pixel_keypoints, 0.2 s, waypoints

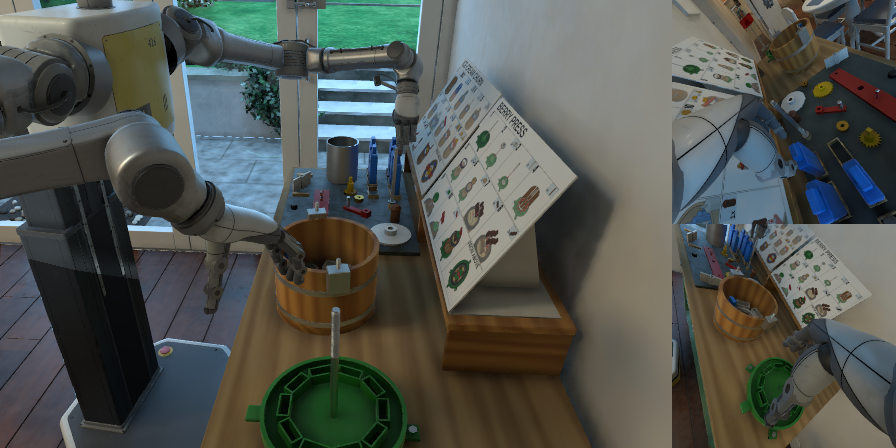R -119 84 670, -2 87 50, 79 -30 54, 104, tips 9 -10 133, 25 112 135, 6 113 135, -11 113 131. L 180 -219 1389, -2 87 50, 3 -50 87, 24, tips 14 -23 134, 16 -79 136, 7 -47 80, -11 -44 71. Base. Camera 1463, 2 -87 -50

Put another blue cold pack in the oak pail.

R407474500t500500500i500500500m500500500r500500500 L565331506561387508562397503t500500500i500500500m500500499r500500500
